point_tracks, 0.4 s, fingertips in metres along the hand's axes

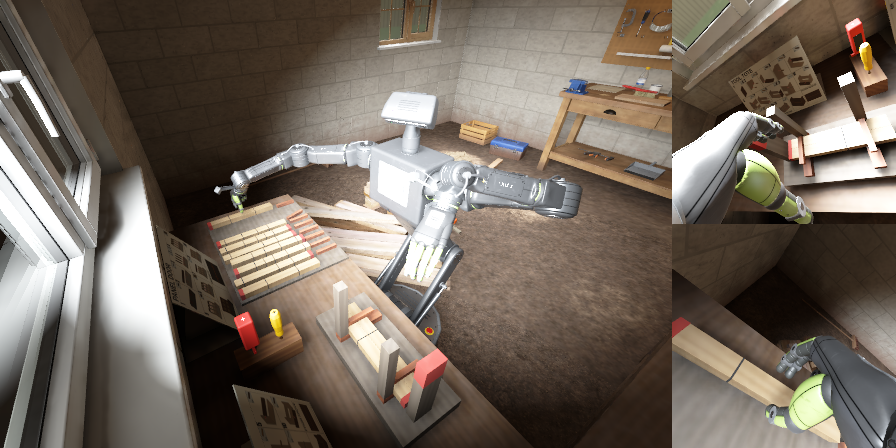R -482 -80 1529, 4 81 59, -54 -48 70, 43, tips 15 18 125, 23 75 126, 6 76 126, -10 40 66, -22 39 59. L 214 89 772, 4 81 59, 63 -48 61, 96, tips 15 12 123, 21 -106 124, 4 -106 125, -13 -107 122, -28 -104 102. Base. Camera 896, -3 -81 -59
0: (232.9, 185.8, 1.458)
1: (240.5, 209.8, 1.507)
2: (236.5, 204.2, 1.551)
3 thumb: (0.015, 0.018, 0.125)
4 index: (0.023, 0.075, 0.126)
5 middle: (0.006, 0.076, 0.126)
6 ring: (-0.010, 0.040, 0.066)
7 little: (-0.022, 0.039, 0.059)
10: (426.2, 219.3, 0.702)
11: (430.0, 246.1, 0.808)
12: (408.8, 271.4, 0.737)
13 thumb: (0.015, 0.012, 0.123)
14 index: (0.021, -0.106, 0.124)
15 middle: (0.004, -0.106, 0.125)
16 ring: (-0.013, -0.107, 0.122)
17 little: (-0.028, -0.104, 0.102)
base: (0.000, 0.000, 0.000)

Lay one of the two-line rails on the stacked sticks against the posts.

0: (232.9, 185.7, 1.455)
1: (240.6, 209.7, 1.504)
2: (236.6, 204.1, 1.547)
3 thumb: (0.015, 0.017, 0.125)
6 ring: (-0.010, 0.040, 0.065)
7 little: (-0.021, 0.039, 0.059)
10: (427.4, 220.7, 0.699)
11: (431.0, 247.3, 0.806)
12: (409.9, 272.8, 0.734)
base: (-0.001, -0.016, 0.000)
